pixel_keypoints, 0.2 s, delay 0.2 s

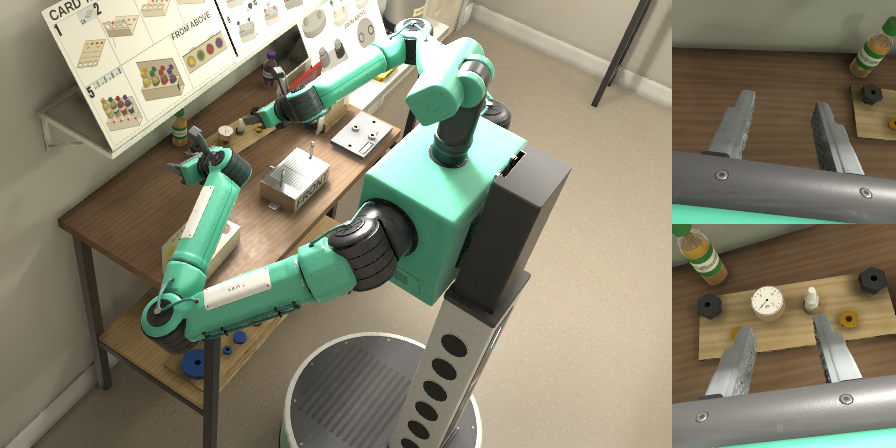R -211 -283 2038, -66 4 75, 63 -52 58, 46. L -370 -146 1847, -67 -12 73, 69 -48 55, 46. Base. Camera 1459, 13 -67 -73

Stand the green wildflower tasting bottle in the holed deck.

R443297540409314539425300538 L388379554367371547349390546 B500500500
